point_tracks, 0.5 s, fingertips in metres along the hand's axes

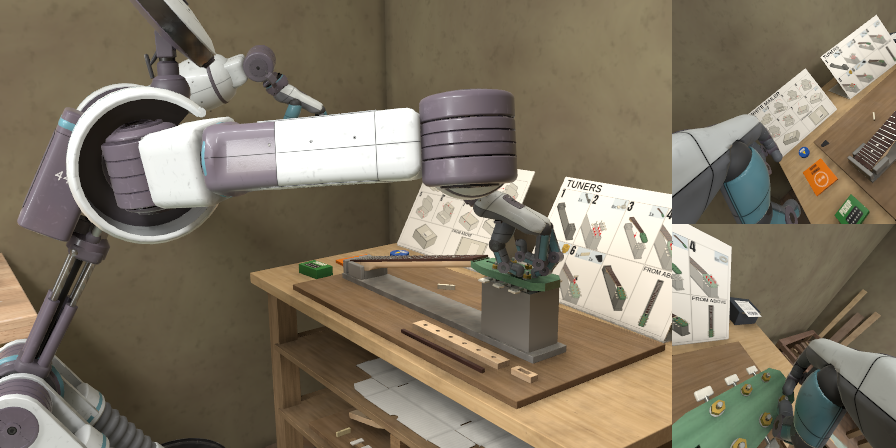R 352 99 1274, 10 98 18, 84 2 -54, 2, tips 25 42 133, 27 73 136, 9 55 80. L -74 -215 1881, 4 97 23, -94 12 -33, 42, tips 22 -16 147, 21 -101 148, 9 -55 93. Base. Camera 566, -4 -97 -23
0: (523.1, 212.8, 1.252)
1: (520.5, 276.3, 1.280)
2: (532.3, 277.0, 1.268)
3 thumb: (0.025, 0.042, 0.133)
4 index: (0.027, 0.073, 0.136)
5 middle: (0.009, 0.055, 0.080)
10: (305.4, 99.3, 1.854)
11: (297.0, 145.0, 1.871)
12: (318.5, 143.1, 1.891)
13 thumb: (0.022, -0.016, 0.147)
14 index: (0.021, -0.101, 0.148)
15 middle: (0.009, -0.055, 0.093)
base: (0.000, 0.000, 0.000)

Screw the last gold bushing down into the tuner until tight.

0: (524.5, 213.0, 1.249)
1: (520.9, 277.0, 1.276)
2: (534.3, 276.3, 1.272)
3 thumb: (0.024, 0.041, 0.133)
4 index: (0.027, 0.075, 0.136)
5 middle: (0.009, 0.055, 0.091)
10: (305.4, 99.4, 1.854)
11: (297.0, 145.0, 1.871)
12: (318.5, 143.2, 1.891)
13 thumb: (0.021, -0.016, 0.147)
15 middle: (0.009, -0.055, 0.092)
